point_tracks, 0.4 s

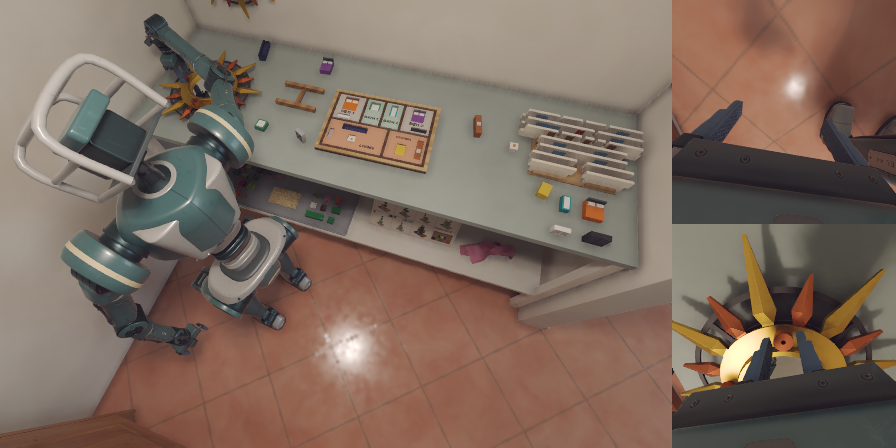R -611 -598 1308, 4 40 92, 11 -91 39, 34. L -624 520 1450, 5 42 91, 53 -78 33, 110. Base. Camera 1796, -5 -40 -91
0: (168.6, 48.3, 1.198)
1: (181.7, 79.8, 1.298)
2: (185.7, 70.0, 1.319)
10: (182.8, 336.6, 1.341)
11: (205.2, 326.3, 1.471)
12: (185.8, 352.4, 1.428)
base: (0.000, 0.000, 0.000)

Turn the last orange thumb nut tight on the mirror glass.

0: (169.0, 48.5, 1.199)
1: (187.6, 78.6, 1.300)
2: (180.5, 71.7, 1.317)
10: (182.8, 336.5, 1.341)
11: (205.2, 326.2, 1.471)
12: (185.8, 352.4, 1.429)
